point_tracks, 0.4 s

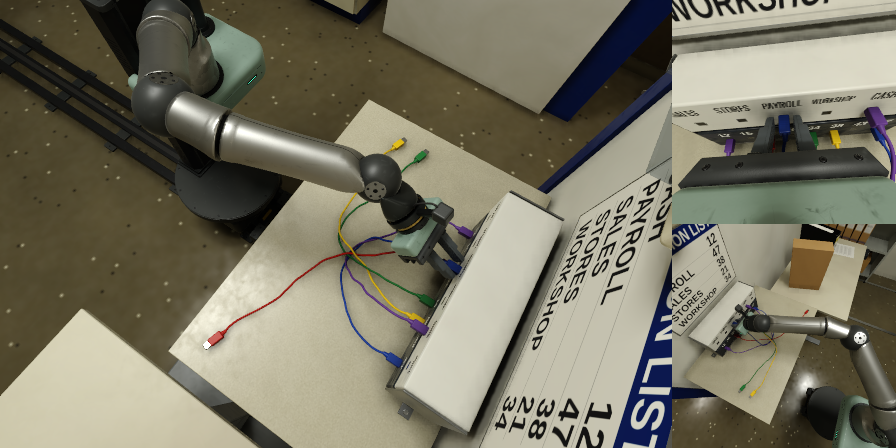R 209 73 683, 65 65 40, -56 76 -33, 26. Base. Camera 1569, 3 -39 -92
0: (413.1, 220.1, 0.635)
1: (456.5, 253.2, 0.690)
2: (444.9, 273.7, 0.675)
base: (0.000, 0.000, 0.000)

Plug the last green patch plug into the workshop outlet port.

0: (411.9, 217.8, 0.632)
1: (455.4, 251.5, 0.687)
2: (443.7, 271.8, 0.672)
